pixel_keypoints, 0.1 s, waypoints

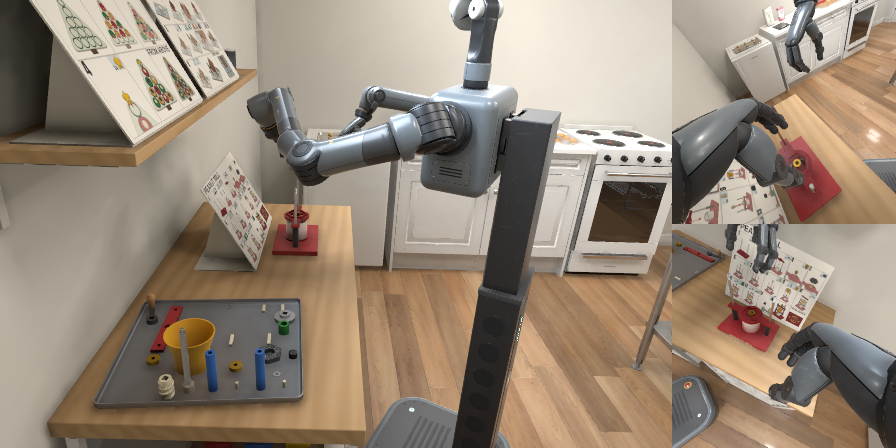R 64 -249 1757, 18 98 12, -98 18 4, 40, tips 17 18 124, 26 75 125, 6 75 124, -15 75 121. L -133 -198 1564, 28 93 24, -15 29 -94, 72, tips 17 -4 124, 28 -91 125, 6 -95 125, -13 -40 67. Base. Camera 739, 3 -92 -40

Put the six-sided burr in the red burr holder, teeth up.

R511347498524394499510398498t500500500i500500500m500500500r500500500 L445365466457424474456417470t500498500i500503500m500504500r500500499 B500500500
